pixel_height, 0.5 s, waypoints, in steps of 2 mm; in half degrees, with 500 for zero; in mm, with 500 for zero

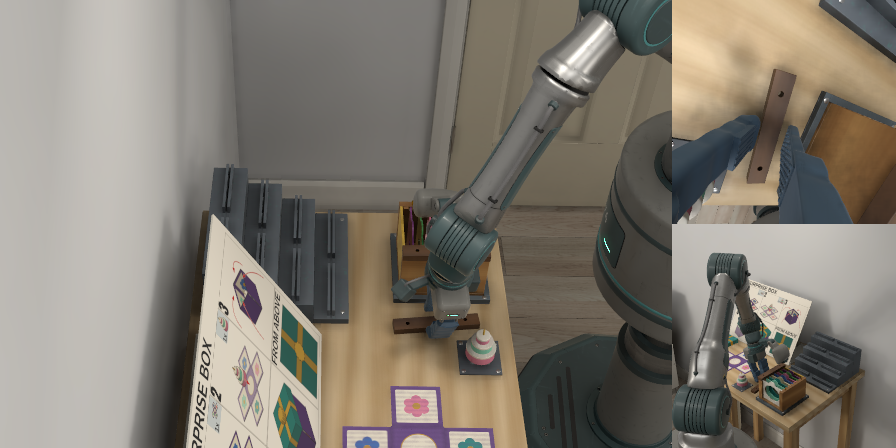R 181 1293 1070, -4 95 30, -8 -30 95, 27. Camera 2122, 2 72 69, 100 -2 0

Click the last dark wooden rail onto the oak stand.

R434313408500500500500
